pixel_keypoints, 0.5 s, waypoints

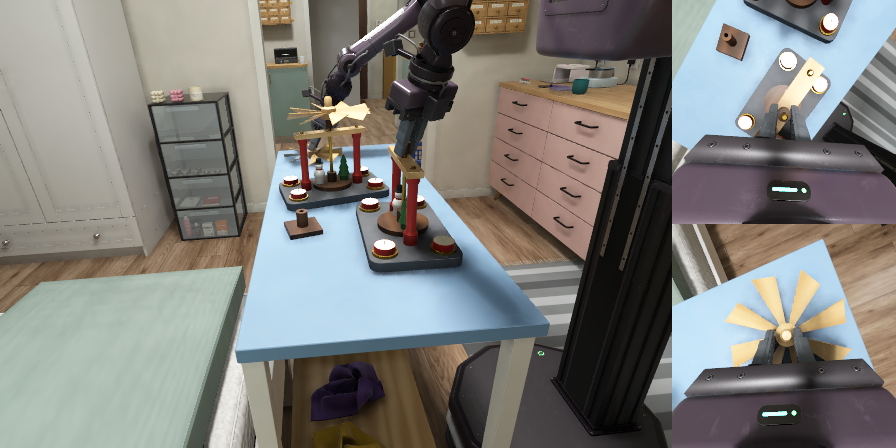R -75 -260 1294, -40 77 49, 23 -44 87, 27. L 126 -138 704, -15 72 67, 83 -28 49, 17. Base. Camera 1193, -4 -90 -44

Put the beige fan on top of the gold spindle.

R491333500476384506478380494 L589288500578380504558387495 B500500500
